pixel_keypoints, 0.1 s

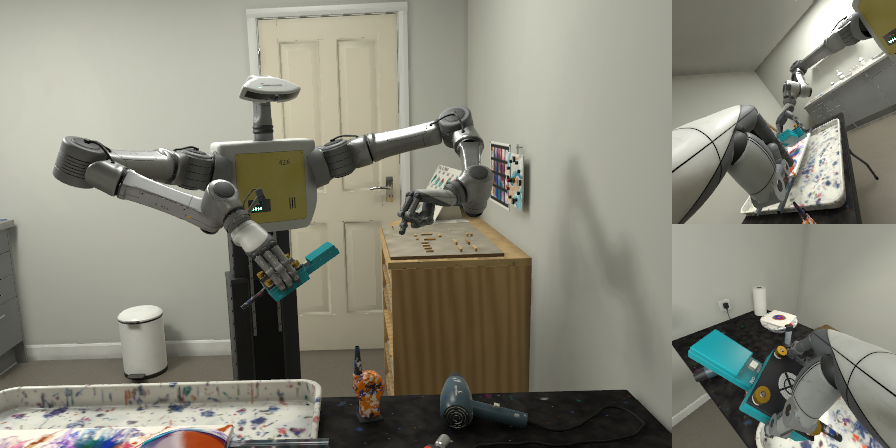R -117 114 1313, 50 80 33, 36 16 -92, 86, tips 11 1 134, 26 104 137, 7 103 136, -10 104 132. L 172 16 1442, -50 86 -5, 79 48 39, 0, tips 23 -48 87, 19 -51 134, 7 -47 80, -11 -43 71. Base. Camera 1437, -4 -98 -18

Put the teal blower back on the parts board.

R419510499442565494454580504t497556490i498479502m499479498r500491501 L590447499569511499564505499t500500500i500499500m500500500r500500501 B498502502
